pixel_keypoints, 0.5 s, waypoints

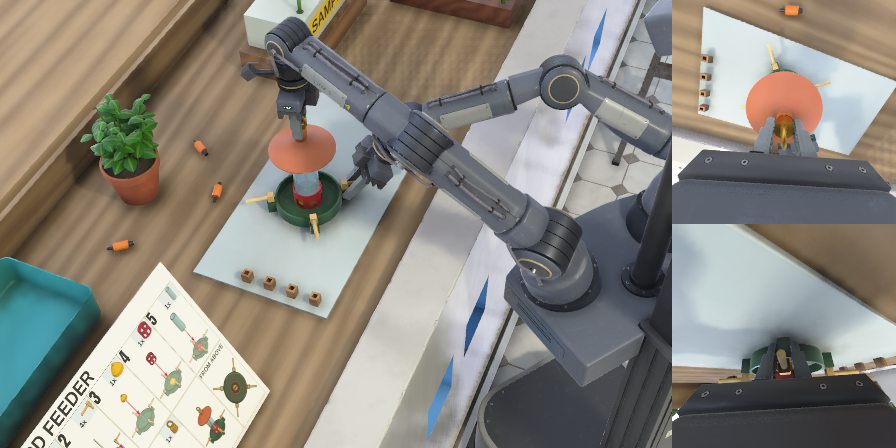R 26 -76 2045, -59 60 54, 17 75 -64, 19. L -74 -196 1878, 6 64 77, 20 -76 62, 26. Base. Camera 2536, -6 -64 -77

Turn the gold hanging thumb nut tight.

R544395500509440499512455501 L457288501466340503460370499 B500500500
